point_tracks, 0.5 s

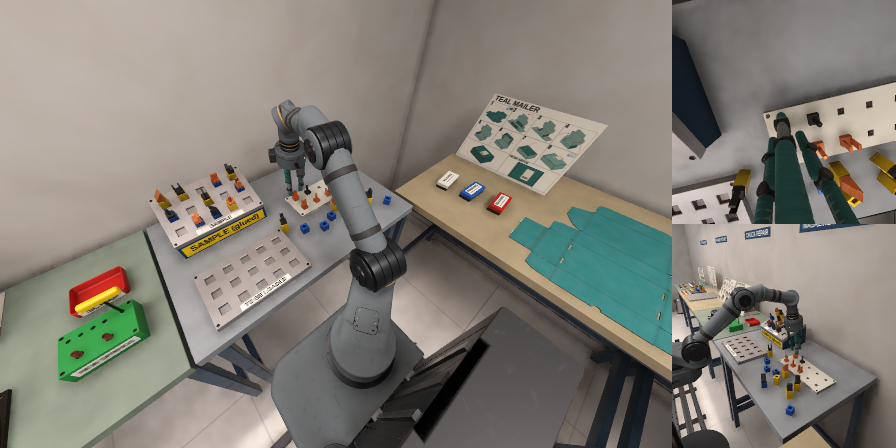R -169 -143 893, -9 56 82, 35 -76 55, 37. Base. Camera 653, 0 -66 -75
0: (290.6, 163.8, 0.794)
1: (289.4, 192.1, 0.877)
2: (295.8, 182.5, 0.909)
base: (0.000, 0.000, 0.000)

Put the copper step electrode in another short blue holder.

0: (291.3, 171.9, 0.826)
1: (290.1, 198.5, 0.909)
2: (296.2, 189.0, 0.941)
